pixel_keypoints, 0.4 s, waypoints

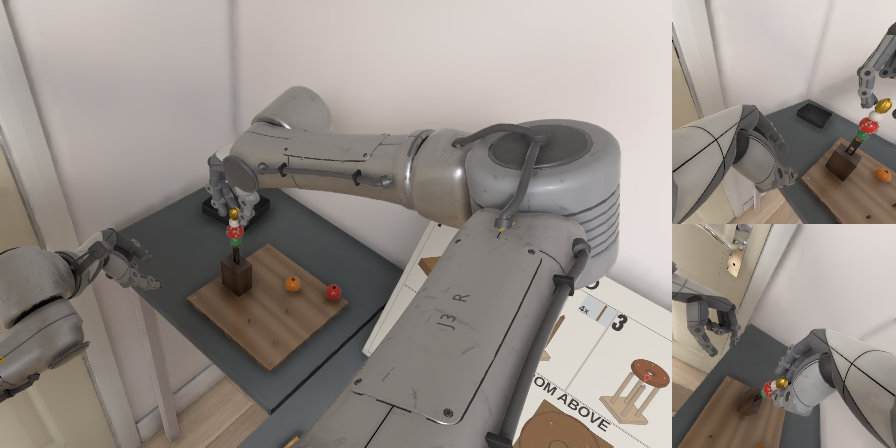R -157 -19 825, -9 74 66, -70 -52 49, 22, tips 15 32 134, 26 69 135, 6 70 135, -11 44 69. L -293 77 842, 53 42 74, 40 64 -65, 15, tips 15 -29 135, 17 -72 135, 7 -47 80, -11 -44 71. Base. Camera 737, 10 -74 -67

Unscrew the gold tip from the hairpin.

R395386498397495492398469504t500500500i500500500m500501500r500500502 L250527500318583500314560500t500500500i500500500m499500500r500500500 B500500500
